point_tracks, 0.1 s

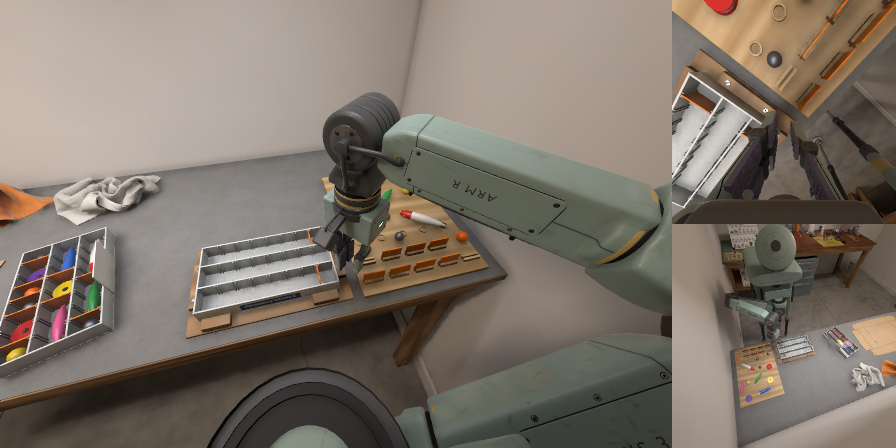R 28 67 463, -1 70 72, 80 44 -42, 16. Base. Head -14 46. Camera 1262, 0 -69 -72
0: (354.5, 211.8, 0.377)
1: (342.5, 254.7, 0.471)
2: (358.7, 264.5, 0.456)
base: (0.000, 0.000, 0.000)
head: (-0.245, 0.803)

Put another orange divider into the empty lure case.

0: (367.2, 211.3, 0.378)
1: (355.1, 252.7, 0.474)
2: (367.8, 265.7, 0.454)
head: (-0.244, 0.803)
